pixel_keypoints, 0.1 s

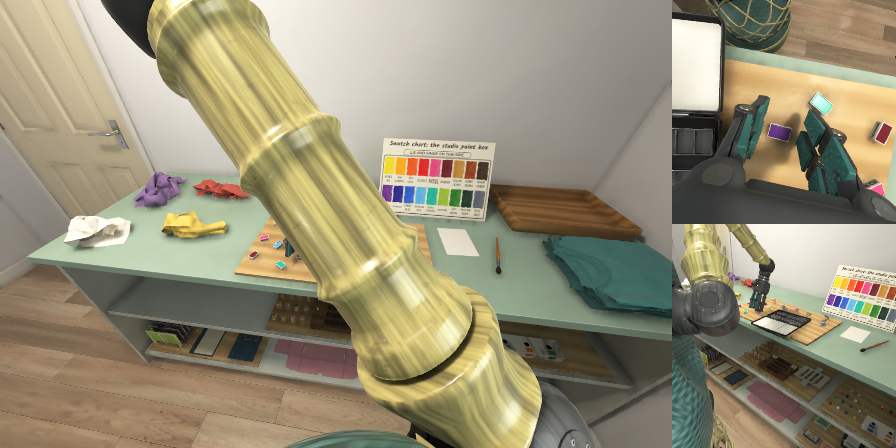R -113 83 768, -10 95 29, -96 -17 23, 46. Base. Head -40 36. Camera 572, 0 -81 -59

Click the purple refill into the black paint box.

R465487508 B500500500
